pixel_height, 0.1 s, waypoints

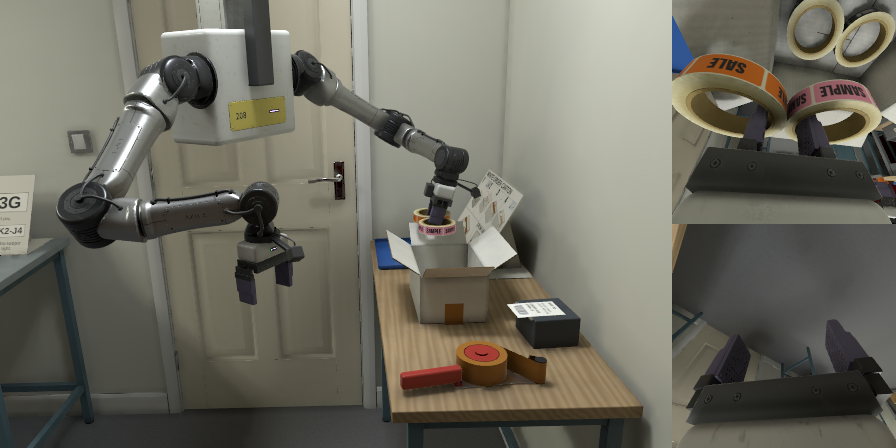R -155 432 1040, 0 100 0, -59 0 -81, 94. L 266 453 1569, -26 97 1, -2 0 -100, 38. Base. Camera 680, -1 28 96, 100 4 0

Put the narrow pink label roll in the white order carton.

R266287248500500500500 L442224222500500500462 B500500500
